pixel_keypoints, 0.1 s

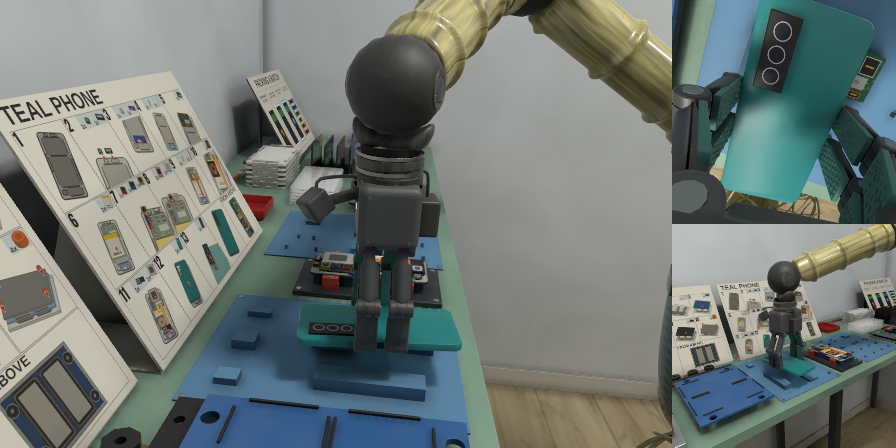R 43 94 564, -4 94 34, 1 -34 94, 73. Camera 338, 4 -94 -34

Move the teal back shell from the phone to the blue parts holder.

R551505450546713458539643449
